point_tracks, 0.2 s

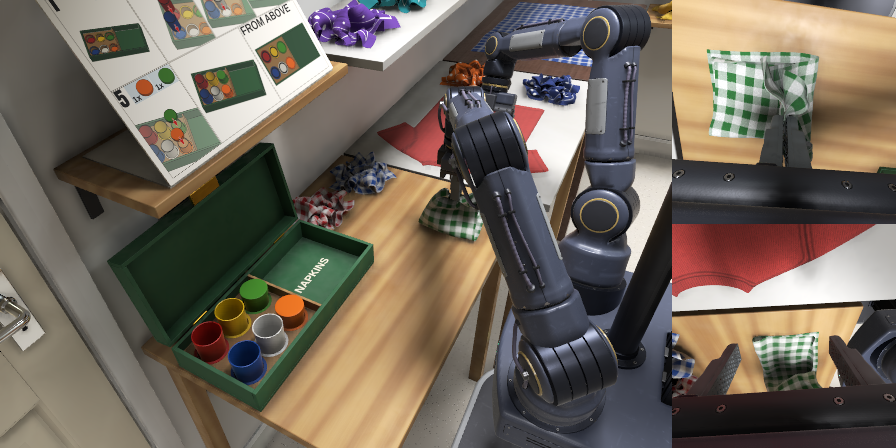R 375 -216 1288, -14 95 29, 87 26 -42, 90. L 275 -70 1157, 8 77 64, -48 59 -65, 2. Base. Camera 802, -8 -77 -64
0: (492.8, 90.4, 1.253)
1: (460.7, 134.5, 1.311)
2: (503.7, 142.7, 1.265)
10: (459.2, 147.2, 1.080)
11: (453.5, 195.0, 1.149)
12: (456.7, 189.7, 1.164)
base: (0.000, 0.000, 0.000)

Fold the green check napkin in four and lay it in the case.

0: (493.1, 90.5, 1.254)
1: (460.9, 134.5, 1.312)
2: (503.9, 142.8, 1.266)
10: (459.4, 146.7, 1.082)
11: (453.7, 194.6, 1.151)
12: (456.9, 189.1, 1.165)
